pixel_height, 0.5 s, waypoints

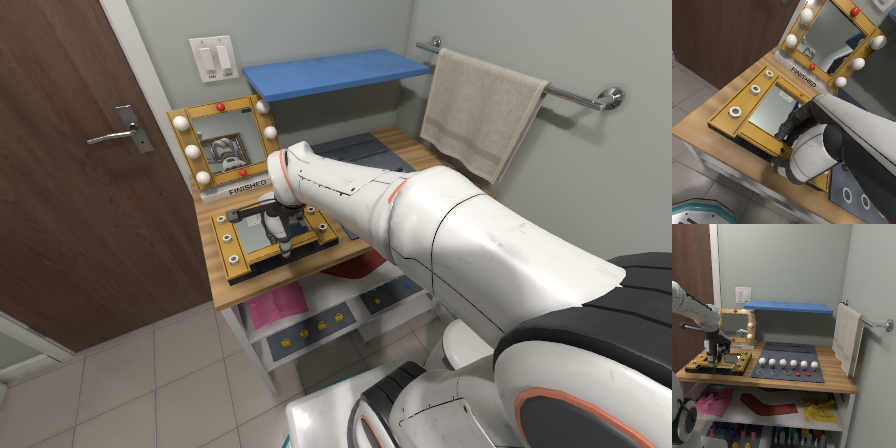R -136 522 450, 3 99 -10, -47 10 88, 28, tips 21 42 176, 34 91 178, 9 91 177, -14 60 80, -31 60 72. Base. Head -20 45. Camera 584, 0 71 71, 100 0 0

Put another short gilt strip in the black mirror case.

R281245056498500499486t502522493i498490497m500489496r500500500l501500500 B500500500 E500500
